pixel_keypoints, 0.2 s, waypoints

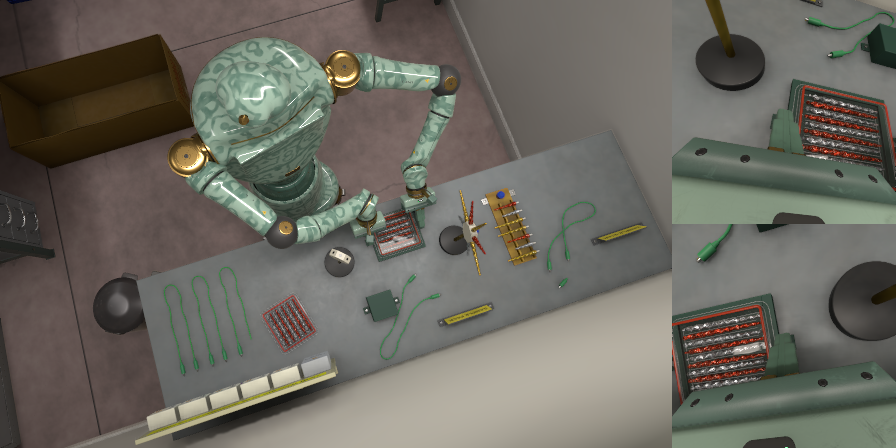R 121 60 1444, 15 60 79, -94 32 -6, 0. L 303 -4 1458, 22 82 53, -95 30 -6, 0. Base. Camera 1463, 1 -19 -98

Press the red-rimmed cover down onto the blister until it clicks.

R530490493537522492531524492 L581453491581497492586494492 B500500500
